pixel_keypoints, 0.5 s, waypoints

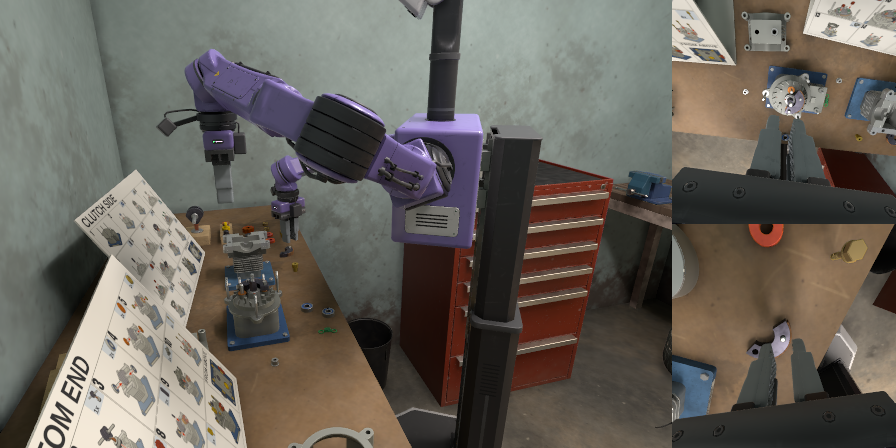R -143 41 1303, 2 94 34, 71 -25 66, 20. L -210 -55 791, 1 94 34, -21 -33 92, 13. Base. Camera 534, -1 -94 -34

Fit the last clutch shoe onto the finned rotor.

R452462499450521497457514502 L383359500 B500500500
